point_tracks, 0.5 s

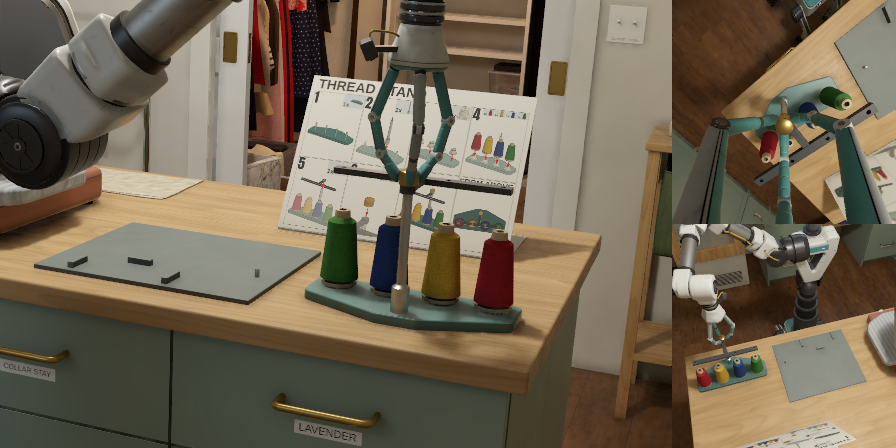R 99 -66 1505, -6 97 25, -4 -25 97, 20, tips 0 -16 198, 14 8 199, -15 9 199. Base. Camera 1414, 6 -97 -25
0: (415.2, 85.7, 1.475)
1: (409.5, 177.2, 1.486)
2: (406.6, 171.0, 1.525)
3: (0.000, -0.016, 0.198)
4: (0.014, 0.008, 0.199)
5: (-0.015, 0.009, 0.199)
base: (0.000, 0.000, 0.000)

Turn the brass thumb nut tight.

0: (415.6, 85.3, 1.475)
1: (409.1, 175.2, 1.496)
2: (407.9, 172.1, 1.515)
3: (0.000, -0.010, 0.196)
4: (0.004, 0.005, 0.196)
5: (-0.006, 0.001, 0.195)
